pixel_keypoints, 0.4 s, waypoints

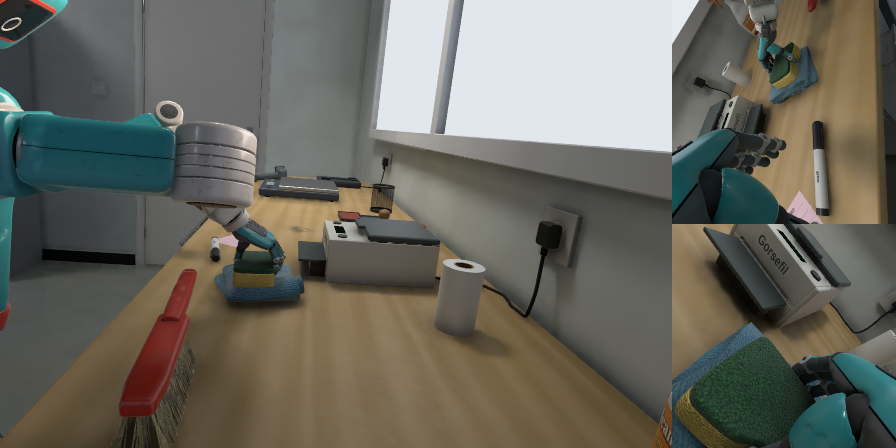R -131 72 713, -11 92 38, 95 -1 30, 52, tips 11 -5 82, 14 58 82, 3 56 83, -8 54 81, -19 54 72. L -319 -74 901, -9 97 22, -82 -20 53, 63, tips 10 8 81, 14 -68 82, 3 -70 83, -9 -70 81, -18 -67 68. Camera 287, 9 -97 -22

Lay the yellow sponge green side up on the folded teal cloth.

R425467501405566504439565498t499505501i500497500m500499500r501498500l500500500 L352362500339442500364451501t500499500i500499500m500500500r500500500l500500500
